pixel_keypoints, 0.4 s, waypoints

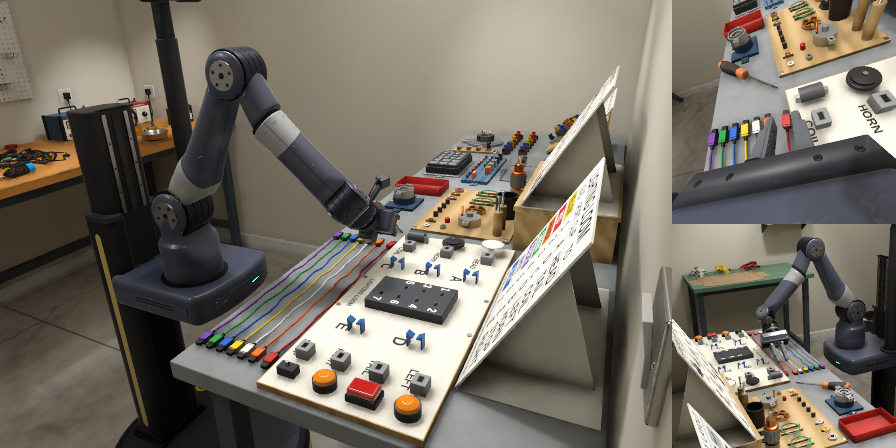R 120 15 1163, 44 25 86, 87 14 -48, 24. Base. Camera 511, -6 -93 -37

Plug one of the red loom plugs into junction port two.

R522502509539519504552522506 B500500500
